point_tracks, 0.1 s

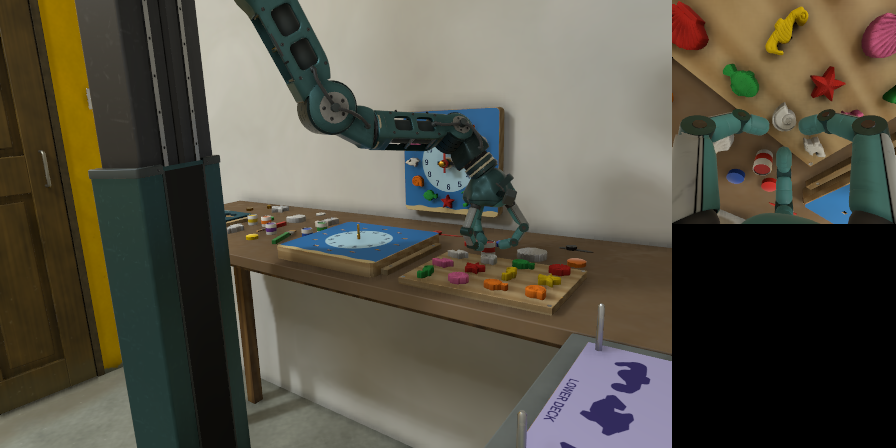R 307 49 981, 6 97 22, -91 -4 41, 38, tips 0 -27 136, 23 13 136, -24 14 137. Base. Camera 325, -6 -97 -22
0: (488.0, 188.6, 0.955)
1: (502.3, 248.3, 0.970)
2: (472.5, 246.6, 0.993)
3: (0.000, -0.027, 0.136)
4: (0.023, 0.013, 0.136)
5: (-0.024, 0.014, 0.137)
base: (0.000, 0.000, 0.000)

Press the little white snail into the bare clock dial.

0: (487.8, 188.9, 0.954)
1: (502.3, 248.6, 0.969)
2: (472.5, 246.9, 0.993)
4: (0.023, 0.014, 0.136)
5: (-0.024, 0.013, 0.137)
